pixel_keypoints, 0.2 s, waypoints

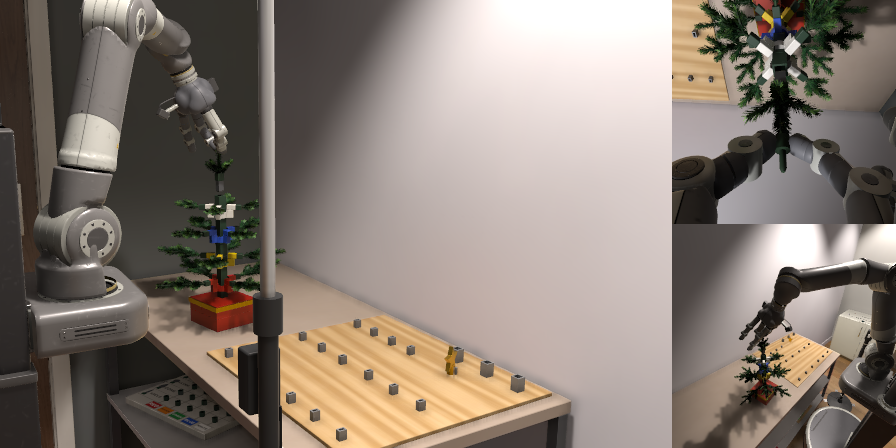R -295 -196 1935, 34 81 47, -57 -22 79, 7, tips 0 -18 175, 30 95 177, 0 13 177, -30 95 176. Base. Camera 1436, 1 -98 -21

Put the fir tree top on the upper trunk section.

R361317500383382501379380498t500520490i500500500m500472486r500500500 B500500500
